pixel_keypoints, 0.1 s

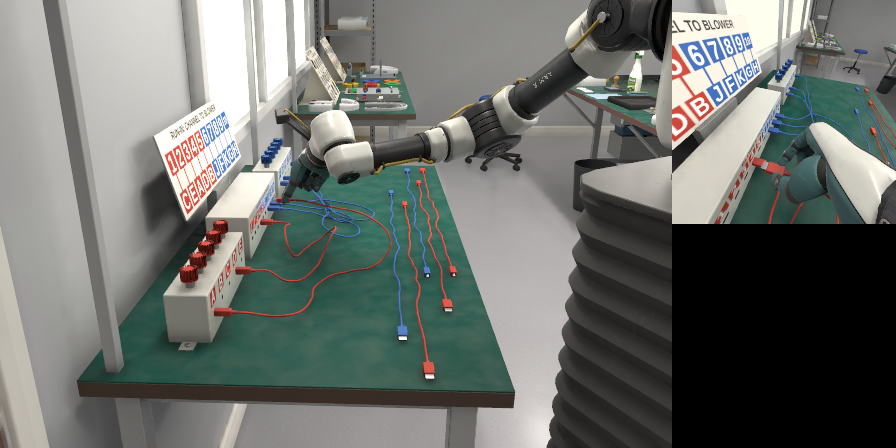R -104 -61 1297, -50 79 36, 11 -35 93, 4, tips 16 33 124, 16 59 125, 7 45 63, -10 43 56, -22 42 51. Base. Camera 507, -1 -94 -35

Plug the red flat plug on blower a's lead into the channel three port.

R478389500450461503452457498t501510497i501491497m500500500r500500500l500500500
